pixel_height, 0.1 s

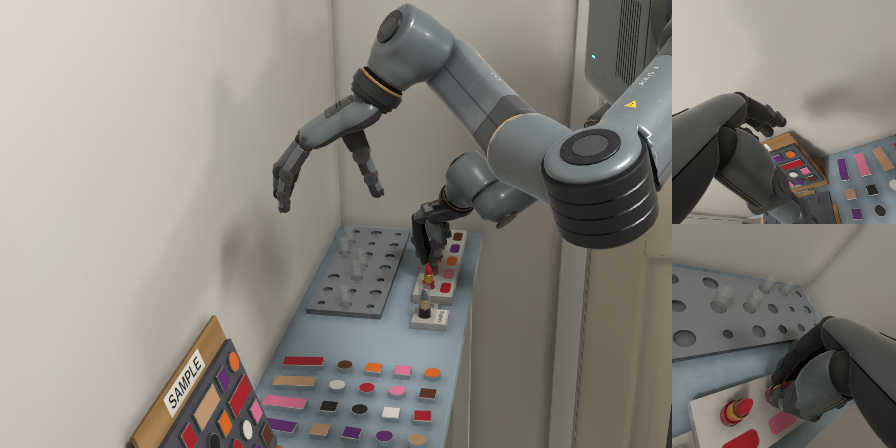R 143 779 1519, 1 100 -1, -46 1 89, 6, tips 17 37 123, 24 56 123, 6 62 125, -14 43 57. L -26 457 1093, 0 100 0, 100 0 6, 96, tips 17 13 122, 29 -106 123, 6 -107 125, -18 -107 121. Base. Camera 821, -2 42 91, 100 4 0

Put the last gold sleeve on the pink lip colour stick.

R430258041500500500494t500501499i500500500m500499500r500500500 L329190363 B500500500
